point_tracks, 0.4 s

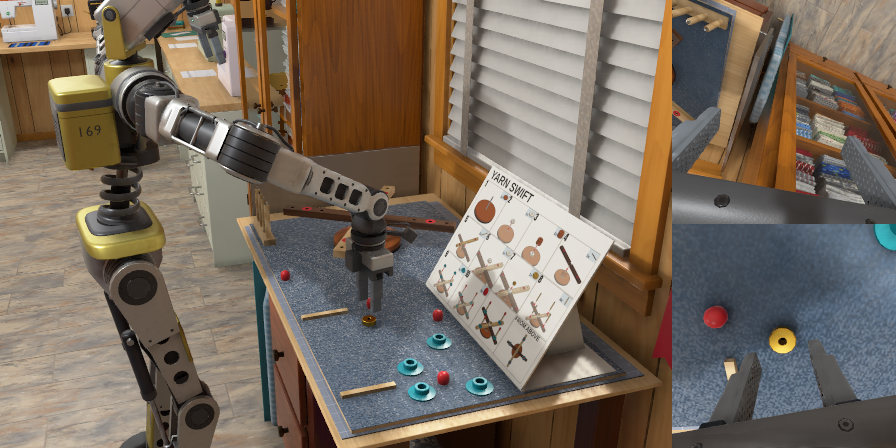R 67 152 1474, 3 92 39, 44 34 -83, 44. L -326 -452 1981, 26 84 47, -43 -34 84, 110. Base. Camera 778, -2 -92 -39
0: (367.8, 244.4, 1.427)
1: (360.7, 292.2, 1.500)
2: (376.1, 305.8, 1.447)
10: (198.3, 11.1, 1.924)
11: (206.8, 51.4, 2.035)
12: (220.8, 58.5, 1.927)
base: (0.000, 0.000, 0.000)

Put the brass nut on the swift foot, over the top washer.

0: (367.9, 255.5, 1.438)
1: (360.9, 302.5, 1.511)
2: (376.2, 316.3, 1.458)
10: (198.3, 11.1, 1.924)
11: (206.9, 51.3, 2.035)
12: (220.9, 58.5, 1.927)
